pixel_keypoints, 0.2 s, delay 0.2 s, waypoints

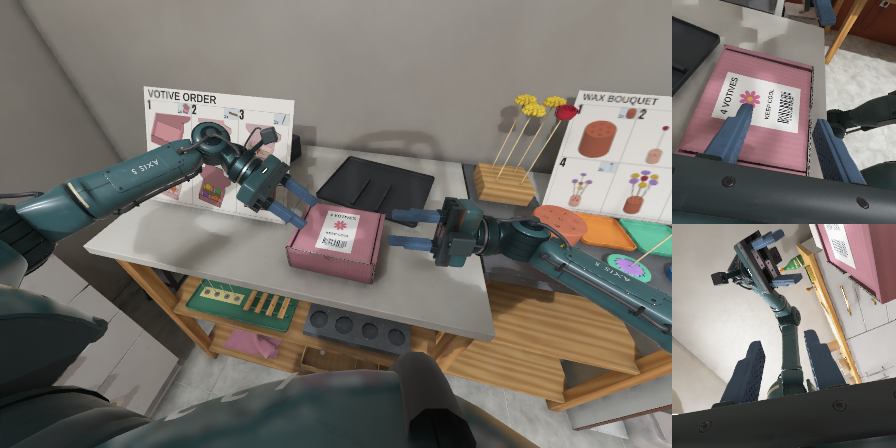R 105 7 442, -100 -9 4, -6 87 50, 40. L -61 -26 518, 79 57 24, -26 66 -70, 60. Base. Head 16 44. Camera 478, 0 -72 -70

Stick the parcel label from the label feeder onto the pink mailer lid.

R630514500563481500557526500 L383395501427469500444434499 B500500500 E499500
